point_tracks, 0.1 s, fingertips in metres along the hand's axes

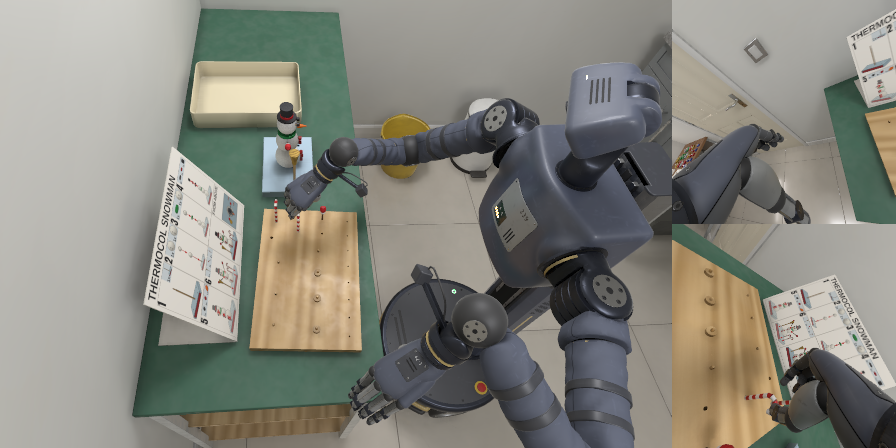R -103 -33 1174, -31 40 86, -69 53 -49, 16, tips 15 25 125, 15 69 126, 6 43 74, -10 40 66, -21 39 59. L 83 263 721, -7 54 84, 87 -37 31, 96, tips 15 12 123, 21 -106 124, 4 -106 125, -13 -107 122, -28 -104 102. Base. Camera 1090, 7 -54 -84
0: (308.7, 190.5, 1.071)
1: (302.4, 207.5, 1.183)
2: (292.7, 214.4, 1.166)
3 thumb: (0.015, 0.025, 0.125)
4 index: (0.015, 0.069, 0.126)
5 middle: (0.006, 0.043, 0.074)
6 ring: (-0.010, 0.040, 0.066)
7 little: (-0.021, 0.039, 0.059)
10: (398.1, 360.1, 0.620)
11: (412.2, 362.8, 0.739)
12: (354.5, 396.2, 0.703)
13 thumb: (0.015, 0.012, 0.123)
14 index: (0.021, -0.106, 0.124)
15 middle: (0.004, -0.106, 0.125)
16 ring: (-0.013, -0.107, 0.122)
17 little: (-0.028, -0.104, 0.102)
base: (0.000, 0.000, 0.000)

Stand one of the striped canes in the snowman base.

0: (309.3, 195.8, 1.089)
1: (302.7, 211.9, 1.201)
2: (293.1, 218.6, 1.183)
3 thumb: (0.015, 0.024, 0.125)
4 index: (0.015, 0.068, 0.125)
7 little: (-0.021, 0.039, 0.060)
10: (398.2, 359.9, 0.620)
11: (412.2, 362.7, 0.740)
12: (354.6, 396.1, 0.703)
